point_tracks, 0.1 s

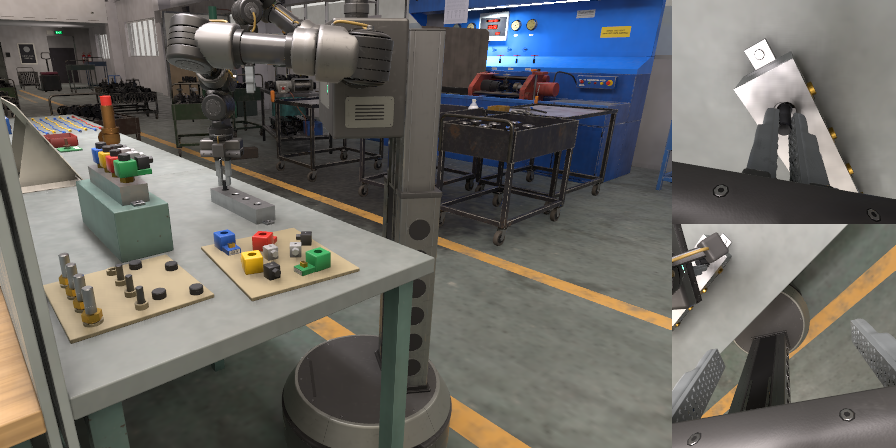R -254 -408 1425, 0 94 33, -13 -33 94, 110. L -318 -122 1359, 0 94 33, 100 1 -2, 11. Base. Camera 1253, 0 -94 -33
0: (247.8, 44.0, 1.385)
1: (249.2, 88.2, 1.364)
2: (251.0, 85.6, 1.486)
10: (220.3, 138.1, 1.319)
11: (228.9, 180.3, 1.358)
12: (218.3, 180.2, 1.359)
base: (0.000, 0.000, 0.000)

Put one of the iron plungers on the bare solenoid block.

10: (220.4, 140.6, 1.321)
11: (227.1, 182.6, 1.360)
12: (220.1, 182.5, 1.361)
base: (0.000, 0.000, 0.001)
